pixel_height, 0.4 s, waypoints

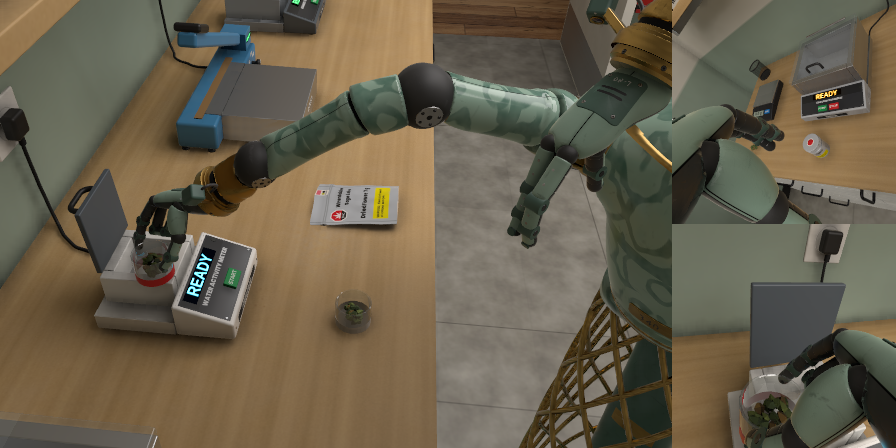R -240 589 632, -42 81 -42, -70 1 71, 31, tips 12 9 104, 13 68 106, 5 38 53. L 187 334 419, 0 100 0, 78 0 63, 81, tips 13 10 103, 18 -89 104, 3 -89 105. Camera 720, 0 65 76, 100 -1 0

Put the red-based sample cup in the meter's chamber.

R140229126501510500485t501512499i500489499m500500500 L559203386500500500500
